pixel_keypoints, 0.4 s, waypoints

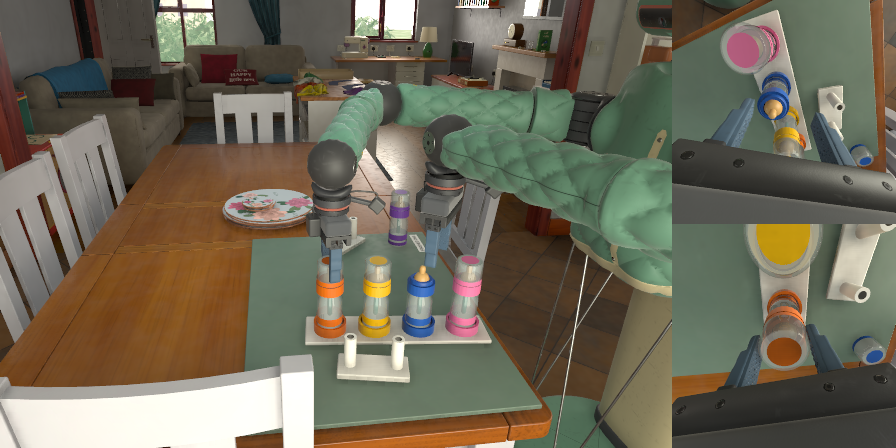R -10 86 937, -2 92 40, 25 39 -89, 51. L 187 51 902, -1 91 41, -45 36 -82, 69. Base. Camera 1393, 1 -91 -40

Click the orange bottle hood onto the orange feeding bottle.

R495491508491564502497587512 L653474411646591407640553424 B500500500
